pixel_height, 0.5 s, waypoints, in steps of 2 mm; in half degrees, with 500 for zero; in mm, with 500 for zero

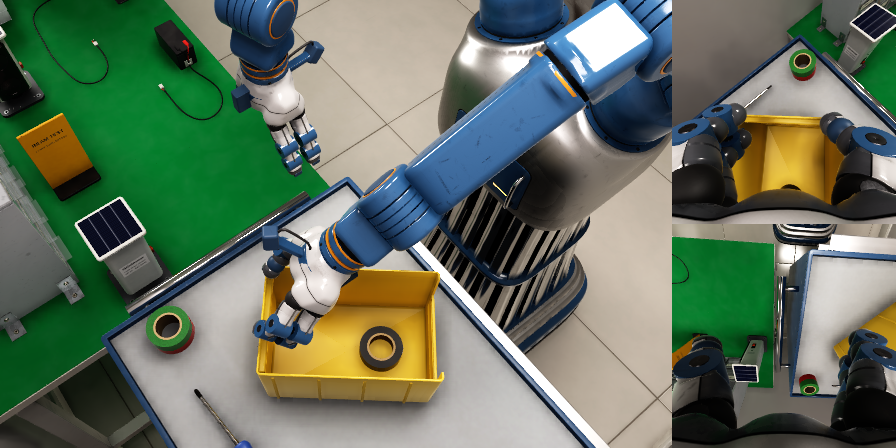R -87 761 566, 0 100 0, 61 0 -79, 115, tips 0 -72 116, 15 70 117, -15 70 117. L -73 781 314, -66 73 -17, -7 17 98, 68, tips 0 46 115, 15 -44 117, -15 -45 117. Camera 1913, 0 88 47, 100 0 0

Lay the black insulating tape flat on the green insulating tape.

R272123576500500500500 L417313562503516490501t500501500i500500500m500500500
